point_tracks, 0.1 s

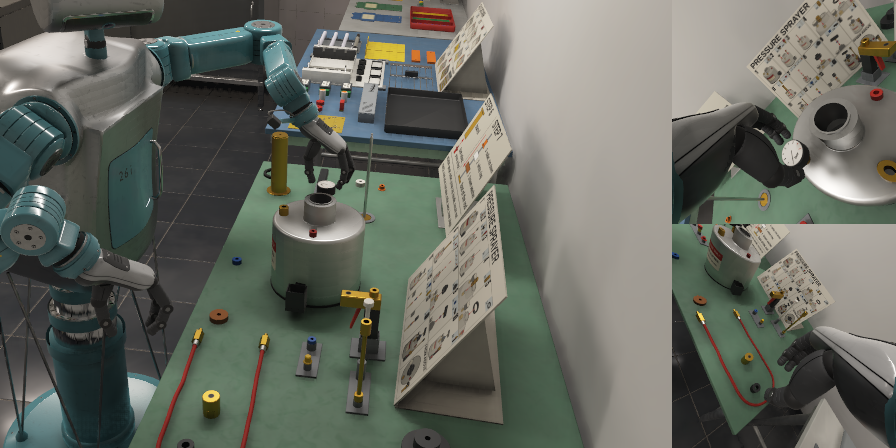R -298 147 1008, -6 88 48, 94 -11 33, 40, tips 15 19 124, 21 74 125, 4 74 125. L -22 -98 1531, -7 87 48, -98 -16 13, 47, tips 15 -16 124, 24 -78 126, 7 -78 125. Base. Camera 868, 6 -88 -48
0: (123.5, 253.6, 0.951)
1: (108.9, 327.4, 0.998)
2: (151.4, 320.8, 1.018)
3: (0.015, 0.019, 0.124)
4: (0.021, 0.074, 0.125)
5: (0.004, 0.074, 0.125)
10: (329.0, 127.7, 1.474)
11: (310.3, 176.6, 1.536)
12: (340.1, 181.1, 1.526)
13: (0.015, -0.016, 0.124)
14: (0.024, -0.078, 0.126)
15: (0.007, -0.078, 0.125)
base: (0.000, 0.000, 0.000)

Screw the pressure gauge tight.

0: (123.8, 254.1, 0.951)
1: (109.2, 327.8, 0.998)
2: (151.5, 321.3, 1.018)
3: (0.015, 0.020, 0.124)
10: (328.8, 131.0, 1.476)
11: (310.3, 182.3, 1.527)
12: (340.2, 181.4, 1.541)
14: (0.024, -0.079, 0.126)
